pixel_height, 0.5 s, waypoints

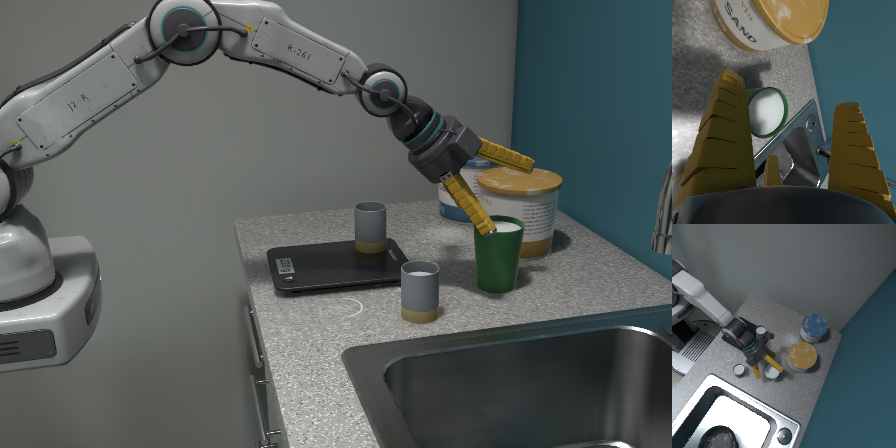R 225 346 1016, 70 71 8, 71 -70 8, 101. Camera 477, -1 34 94, 100 3 0

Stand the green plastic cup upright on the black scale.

R513221101500500500500
